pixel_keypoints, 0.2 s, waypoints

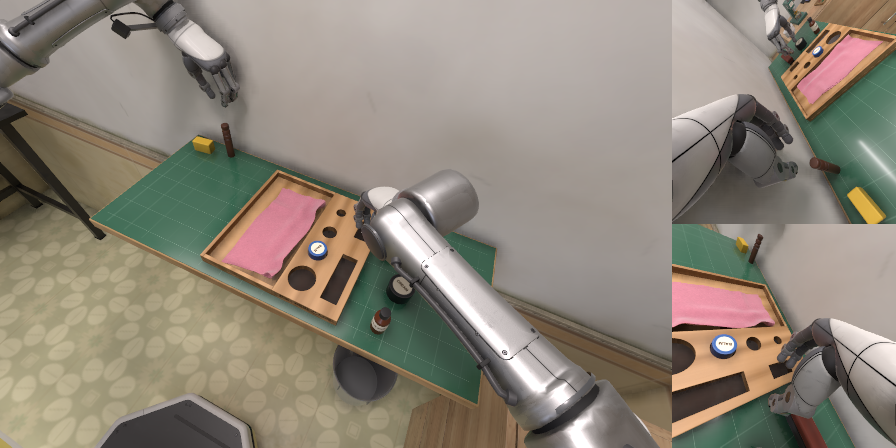R 67 21 610, -9 62 78, -29 -77 57, 48, tips 13 18 134, 26 83 135, 7 83 136, -11 44 71. L -276 -300 710, -1 47 88, -91 -37 19, 26, tips 15 -29 134, 26 -72 136, 7 -72 135, -11 -44 71. Base. Camera 574, 9 -62 -78

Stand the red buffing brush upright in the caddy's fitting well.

R561452502550537498542492507t500500500i500501500m500500500r500500500 L362232500373303501391313499t500500500m500500500r500501500 B500500500
